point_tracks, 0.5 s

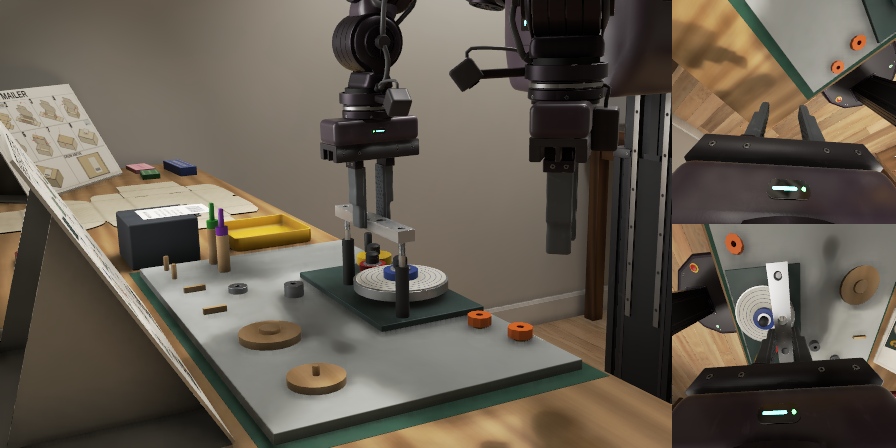R 44 -10 983, 4 97 22, -91 13 -40, 21. L 204 9 724, 4 97 22, 35 -22 91, 42. Base. Camera 342, -3 -97 -23
0: (368.0, 117.0, 0.956)
1: (385.5, 213.0, 0.991)
2: (355.6, 217.1, 0.974)
10: (564.2, 98.7, 0.697)
11: (563.7, 224.7, 0.752)
12: (557.1, 240.7, 0.696)
base: (0.000, 0.000, 0.000)

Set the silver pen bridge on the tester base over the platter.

0: (368.4, 123.0, 0.958)
1: (378.2, 219.7, 0.989)
2: (363.7, 221.7, 0.981)
10: (564.2, 98.6, 0.697)
11: (563.7, 224.7, 0.752)
12: (557.2, 240.6, 0.696)
